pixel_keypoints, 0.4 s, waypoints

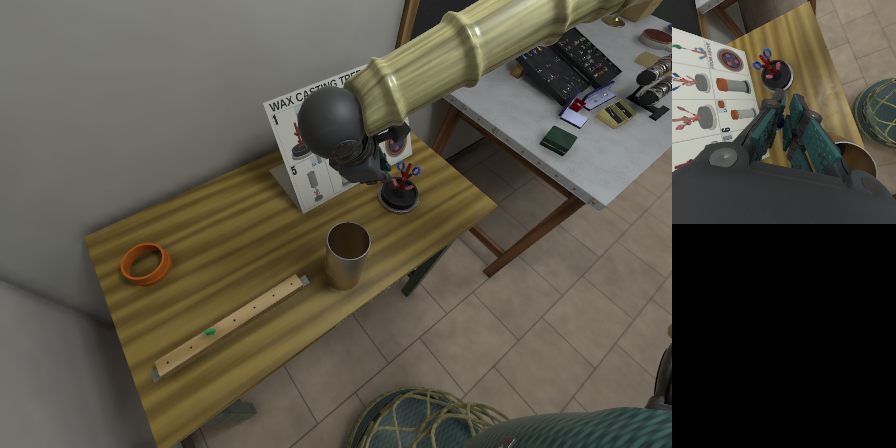R 81 -100 595, 38 12 92, 5 99 -15, 9. Base. Camera 707, 6 -53 -85

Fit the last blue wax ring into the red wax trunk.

R549402722572416664568430674 B500500500
